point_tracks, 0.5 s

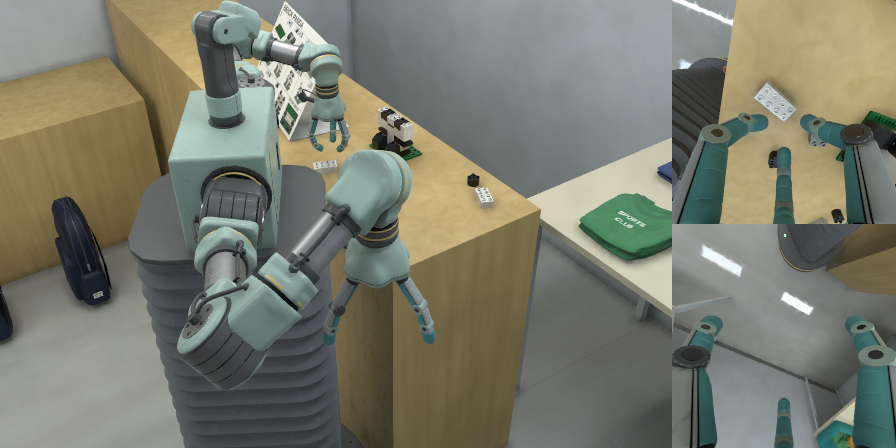R 62 135 1085, 5 80 60, 88 -32 36, 142, tips 0 -82 147, 71 41 147, -71 41 147. L -14 -217 1998, 5 79 61, 16 -60 78, 43, tips 0 30 147, 25 -15 147, -26 -15 147. Base. Camera 2048, -5 -80 -59
0: (375.8, 251.1, 1.014)
1: (328.8, 335.3, 1.057)
2: (423.4, 294.9, 1.114)
3: (0.000, -0.082, 0.147)
4: (0.071, 0.041, 0.147)
5: (-0.071, 0.041, 0.147)
10: (327.1, 103.0, 1.925)
11: (331.8, 136.6, 2.022)
12: (327.8, 148.8, 1.973)
13: (0.000, 0.030, 0.147)
14: (0.025, -0.015, 0.147)
15: (-0.026, -0.015, 0.147)
base: (0.000, 0.000, 0.000)

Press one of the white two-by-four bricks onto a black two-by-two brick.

0: (376.3, 251.1, 1.014)
1: (329.2, 335.4, 1.057)
2: (423.7, 295.0, 1.114)
10: (321.4, 118.9, 1.934)
11: (322.7, 152.1, 2.030)
12: (325.5, 164.1, 1.980)
13: (0.000, 0.031, 0.146)
14: (0.025, -0.015, 0.146)
15: (-0.027, -0.015, 0.147)
